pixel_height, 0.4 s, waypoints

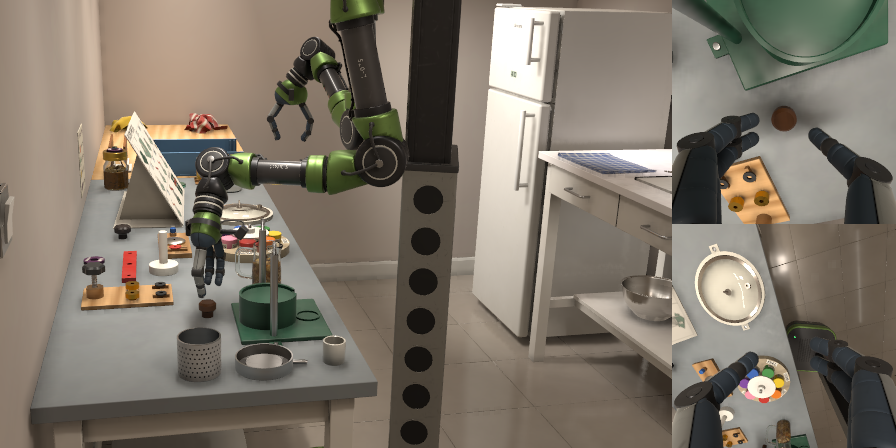R -115 402 2275, 0 100 0, 100 0 5, 56, tips 0 -37 145, 12 36 147, -12 36 146. L -247 593 1586, 1 100 0, -18 0 -98, 54, tips 0 36 145, 12 -35 147, -12 -35 147. Base. Camera 665, 1 28 96, 100 -3 0

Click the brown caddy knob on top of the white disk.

R290134262500500500501t500501500i500500500m500500501 L206285068499499500501t500500500i500500500m500500500 B500500500
